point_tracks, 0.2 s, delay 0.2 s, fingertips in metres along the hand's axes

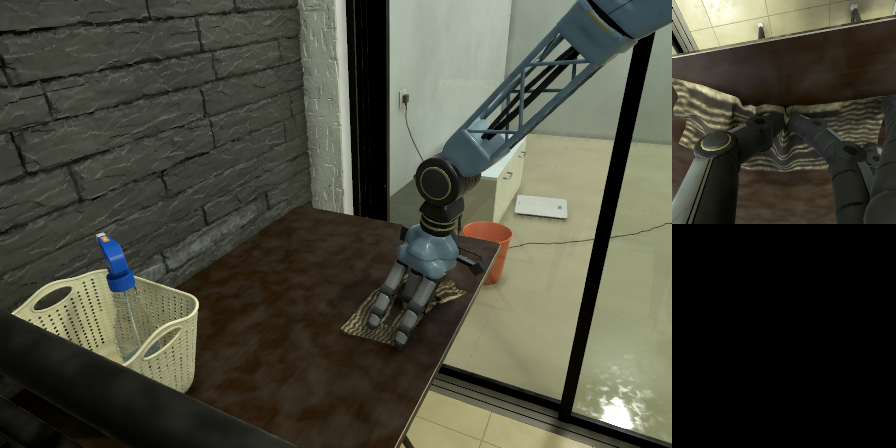R 162 152 935, -7 83 55, -66 37 -65, 0, tips 0 -11 177, 30 106 170, 0 12 179, -30 106 171. Camera 1299, -5 -90 -43
0: (429.8, 252.1, 0.869)
1: (421.4, 299.3, 0.941)
2: (415.6, 304.3, 0.928)
3 thumb: (0.000, -0.011, 0.177)
4 index: (0.030, 0.106, 0.170)
5 middle: (0.000, 0.012, 0.179)
6 ring: (-0.030, 0.106, 0.171)

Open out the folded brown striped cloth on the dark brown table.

0: (426.3, 237.2, 0.863)
1: (418.4, 286.1, 0.934)
2: (412.7, 290.9, 0.921)
3 thumb: (0.000, 0.004, 0.170)
4 index: (0.030, 0.098, 0.175)
5 middle: (0.000, -0.008, 0.169)
6 ring: (-0.030, 0.100, 0.174)
